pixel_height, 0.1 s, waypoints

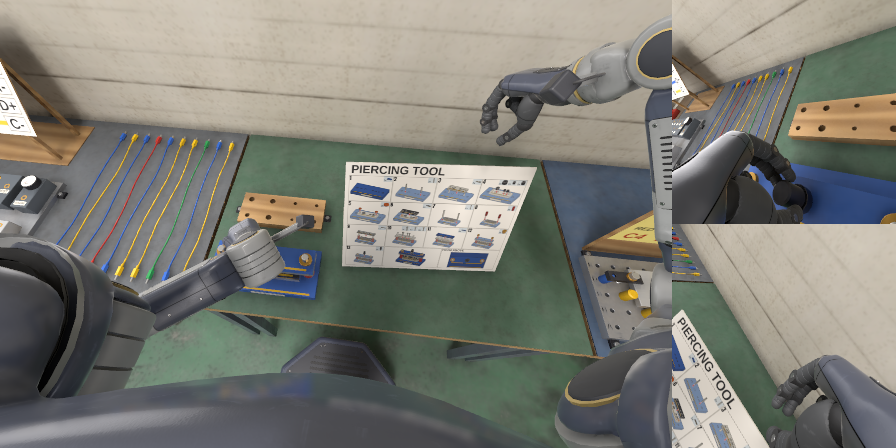R 283 371 381, 0 100 0, -37 0 93, 17, tips 15 31 125, 23 63 125, 6 63 125, -10 40 66, -21 39 60. L -171 608 257, 1 100 0, 59 0 -81, 22, tips 15 -28 125, 24 -66 125, 6 -65 126, -10 -40 66, -21 -39 60. Base. Head 8 62. Camera 765, 0 88 47, 100 0 0

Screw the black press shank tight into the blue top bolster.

R496131394500500500499t500500500i500499500m500500501r500500500l500500500 L260248157500506500494t500500499i500505500m500506499r500500500l500500500 B500500500 E499497
